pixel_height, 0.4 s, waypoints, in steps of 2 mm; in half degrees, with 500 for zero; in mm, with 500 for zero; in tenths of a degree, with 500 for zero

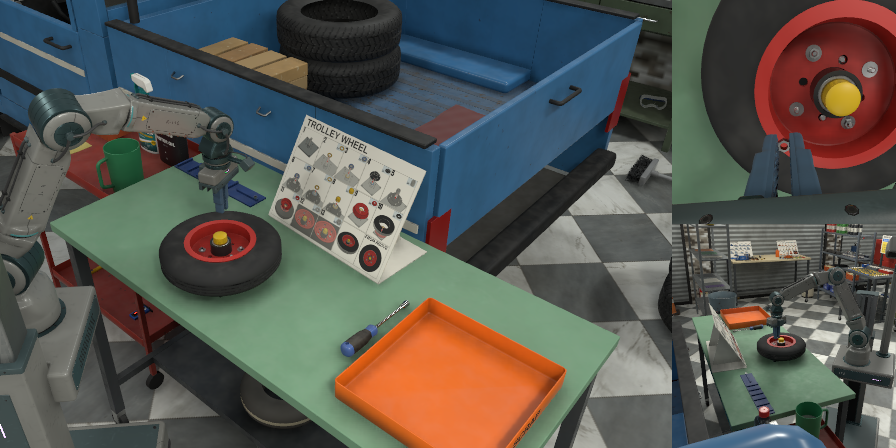R -273 912 1391, -1 100 0, -38 0 -93, 9. Base. Camera 1939, 1 57 82, 100 -1 0

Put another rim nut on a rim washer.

R220221495500478500491 B500500500
